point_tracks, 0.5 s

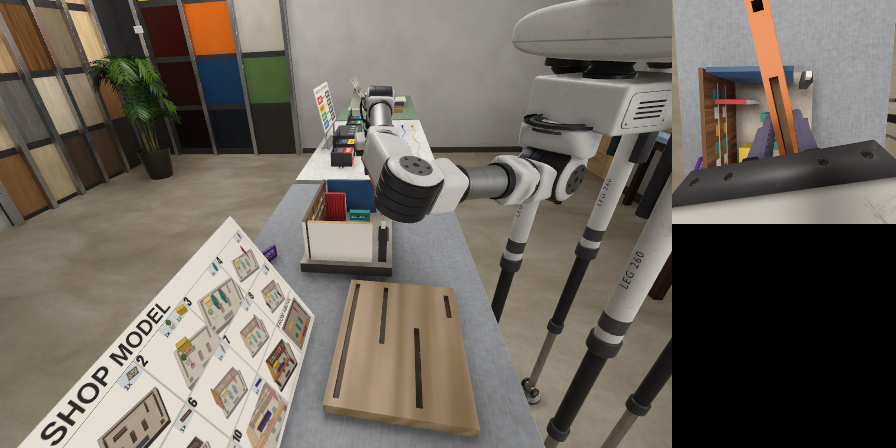R 110 -162 946, 1 63 78, 100 -8 4, 26. Base. Camera 549, -5 -87 -49
0: (375.1, 135.1, 0.853)
1: (364.1, 169.4, 0.945)
2: (379.2, 168.3, 0.947)
base: (0.000, 0.000, 0.000)

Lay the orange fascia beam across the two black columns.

0: (384.0, 154.8, 0.813)
1: (376.3, 188.0, 0.909)
2: (390.3, 188.2, 0.902)
